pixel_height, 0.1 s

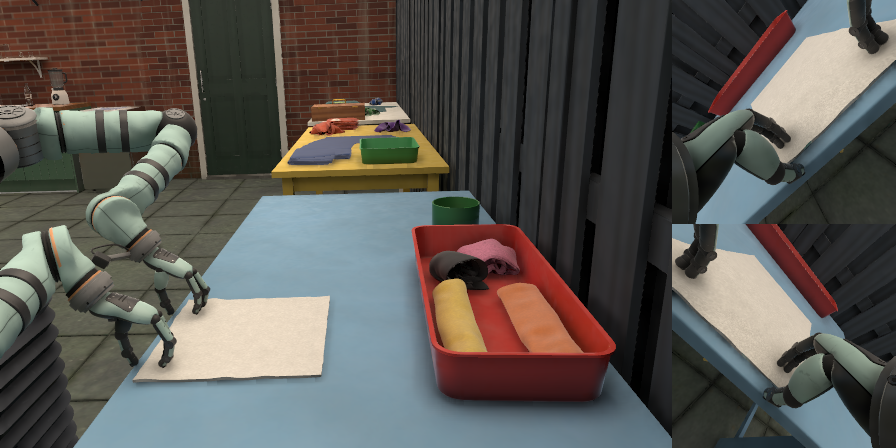R -297 411 714, 7 100 -1, 100 -7 -4, 34, tips 13 16 105, 18 62 106, 3 63 106. L -292 412 884, 6 100 0, -100 6 5, 34, tips 13 -16 104, 18 -63 105, 3 -63 105. Base. Camera 425, -1 29 96, 100 4 0

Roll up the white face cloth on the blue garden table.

R139359011499500491501t500499500i501500501m501499500 L176309010500500490499t500500500i500501500m500500500 B500500500
